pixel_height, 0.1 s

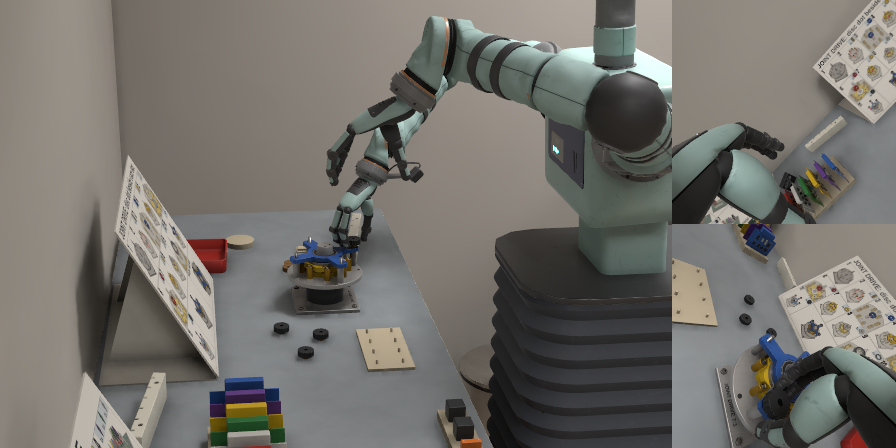R 37 744 1985, 1 100 2, -77 2 -64, 34, tips 13 16 105, 18 63 106, 3 62 105. L 48 455 1463, 0 100 0, 99 0 11, 81, tips 13 10 103, 18 -89 104, 3 -90 105. Base. Camera 859, 0 34 94, 100 0 0

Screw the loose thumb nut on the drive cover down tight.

R352237116498463500501t500500500i500500500m500500500 L369174404 B500500500
